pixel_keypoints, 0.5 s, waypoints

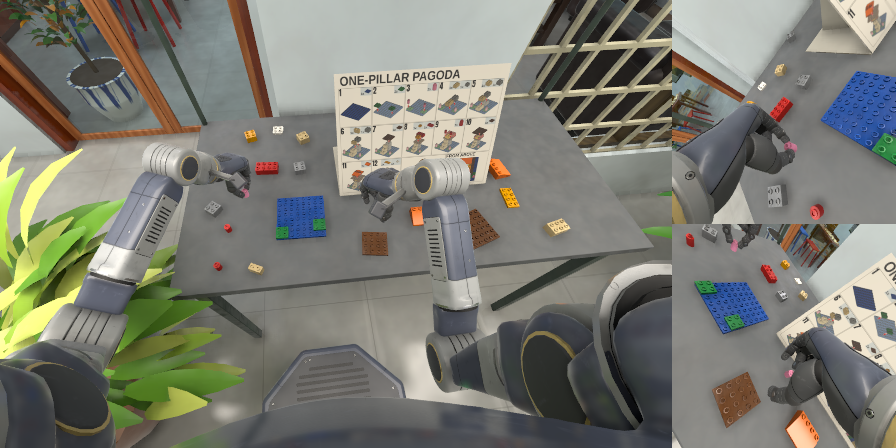R 91 -40 679, 0 51 86, -57 -71 42, 32, tips 15 12 124, 16 74 125, 6 44 74, -10 40 66, -21 39 59. L -235 -88 724, -1 50 86, -31 82 -48, 4, tips 15 -33 124, 16 -58 125, 7 -45 62, -10 -43 56, -22 -42 51. Base. Camera 645, 0 -51 -86

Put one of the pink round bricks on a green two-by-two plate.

R553404588552459582539447569t500511500i500494500m500500500r500500500l500500500 L427453432435501444439494439t501485495i502515495m500500500r500500500l500500500 B501500500
